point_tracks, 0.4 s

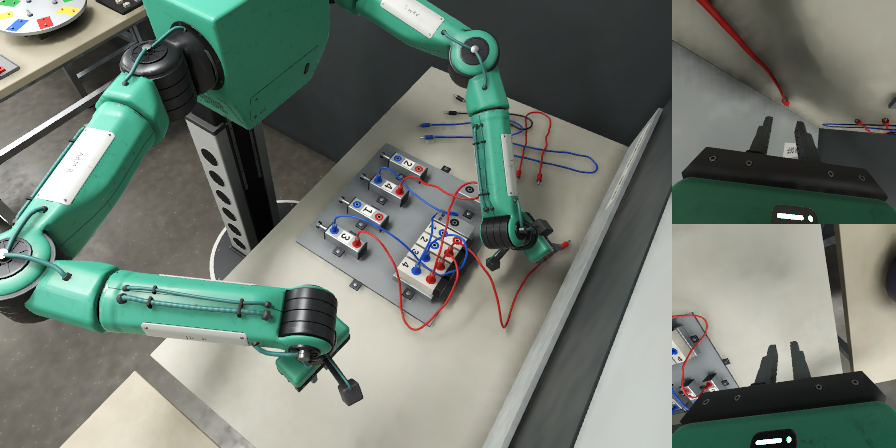R -30 242 736, 2 57 82, -69 61 -40, 20. L 511 39 1052, 78 11 61, -31 -78 54, 33. Base. Camera 956, -1 -57 -82
0: (311.9, 343.4, 0.637)
1: (325.0, 359.4, 0.744)
2: (308.3, 376.9, 0.728)
10: (523.5, 234.8, 0.978)
11: (543.3, 230.7, 1.067)
12: (556.2, 248.7, 1.038)
base: (0.000, 0.000, 0.000)

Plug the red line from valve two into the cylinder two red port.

10: (525.0, 234.9, 0.982)
11: (544.6, 230.9, 1.070)
12: (557.6, 248.8, 1.041)
